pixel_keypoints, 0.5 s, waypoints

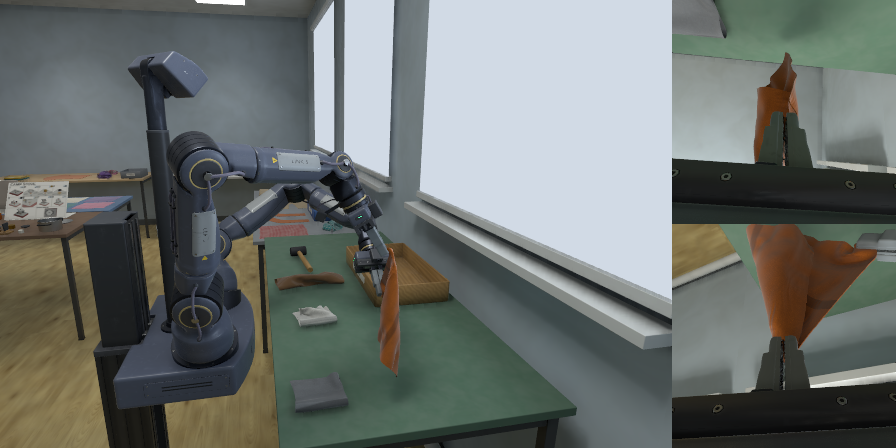R 111 62 968, 51 84 16, 10 -25 96, 2. L 125 186 1129, 15 81 -57, 98 -5 19, 2. Base. Camera 688, 0 -97 -25

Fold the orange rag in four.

R523486444549550471547547464 L533531491543588498538588499 B500500500
